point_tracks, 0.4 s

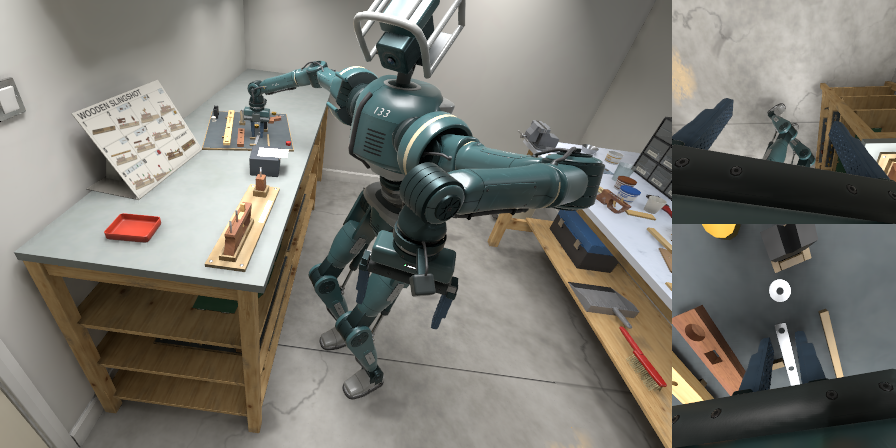R -363 -413 1649, -11 81 58, 99 6 11, 26. L 98 130 561, -10 81 58, -94 -27 22, 110. Base. Camera 690, 10 -81 -58
0: (256.1, 108.1, 1.580)
1: (251.5, 133.5, 1.647)
2: (261.6, 134.3, 1.651)
10: (414.3, 247.4, 0.491)
11: (357.8, 292.9, 0.575)
12: (438.4, 319.5, 0.546)
base: (0.000, 0.000, 0.000)

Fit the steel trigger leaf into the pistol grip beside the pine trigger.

0: (256.1, 108.1, 1.580)
1: (254.3, 133.7, 1.648)
2: (258.7, 134.1, 1.650)
